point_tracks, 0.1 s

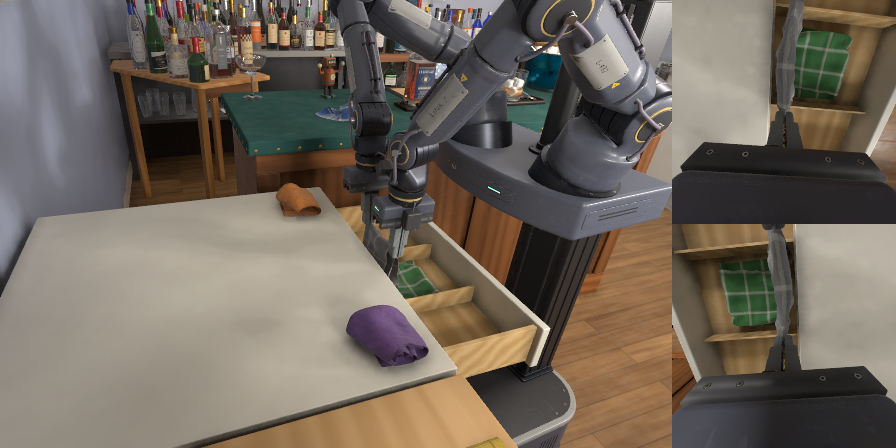R 75 -15 1004, -1 91 40, -94 13 -32, 2. L 123 54 890, -6 84 53, 94 -13 32, 2. Base. Camera 1301, 4 -87 -49
0: (369.4, 166.4, 0.956)
1: (371.8, 216.1, 1.008)
2: (363.0, 217.3, 1.001)
10: (403.8, 198.0, 0.826)
11: (399.8, 248.5, 0.893)
12: (390.3, 250.1, 0.886)
base: (0.000, 0.000, 0.000)

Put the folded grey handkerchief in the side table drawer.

0: (373.9, 169.7, 0.964)
1: (375.5, 218.9, 1.016)
2: (367.7, 220.0, 1.009)
10: (408.8, 201.3, 0.833)
11: (404.1, 251.2, 0.901)
12: (395.4, 252.7, 0.894)
